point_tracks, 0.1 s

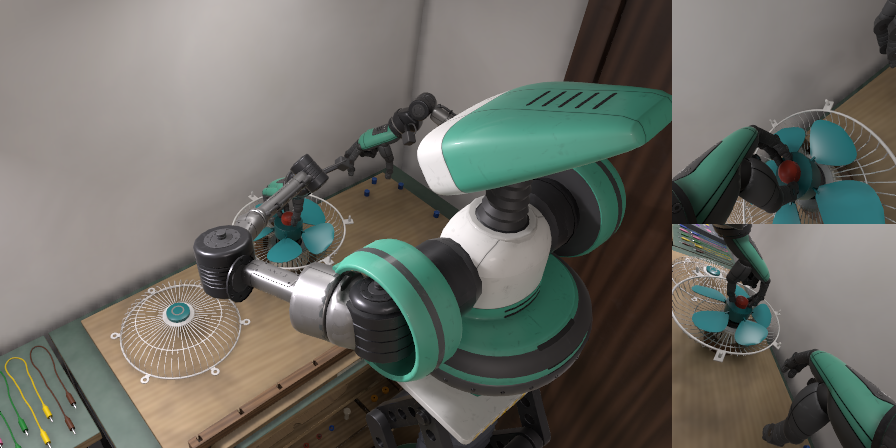R 85 -130 1540, -5 75 66, -98 -16 11, 76, tips 15 1 124, 24 92 125, 6 92 125, -10 40 66, -21 39 60. L -113 -20 1452, -4 75 66, 60 55 -58, 28, tips 15 -23 124, 24 -66 126, 6 -66 125, -10 -40 66, -21 -39 59. Base. Camera 1159, 4 -74 -67
0: (373.0, 130.2, 1.461)
1: (387.9, 173.8, 1.535)
2: (349.9, 168.1, 1.546)
3: (0.015, 0.001, 0.124)
4: (0.024, 0.092, 0.125)
5: (0.006, 0.092, 0.125)
6: (-0.010, 0.040, 0.066)
7: (-0.021, 0.039, 0.060)
10: (286.7, 173.8, 1.373)
11: (292.8, 220.2, 1.438)
12: (281.5, 209.3, 1.466)
13: (0.015, -0.023, 0.124)
14: (0.024, -0.066, 0.126)
15: (0.006, -0.066, 0.125)
16: (-0.010, -0.040, 0.066)
17: (-0.021, -0.039, 0.059)
base: (0.000, 0.000, 0.000)

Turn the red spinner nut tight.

0: (373.1, 130.1, 1.461)
1: (388.1, 173.7, 1.535)
2: (349.9, 167.9, 1.546)
3: (0.015, 0.000, 0.124)
4: (0.024, 0.093, 0.125)
7: (-0.021, 0.039, 0.059)
10: (287.2, 174.2, 1.373)
11: (289.0, 219.2, 1.441)
12: (287.0, 210.9, 1.463)
13: (0.016, -0.045, 0.118)
14: (0.022, -0.056, 0.123)
15: (0.006, -0.057, 0.121)
16: (-0.010, -0.040, 0.063)
17: (-0.021, -0.039, 0.057)
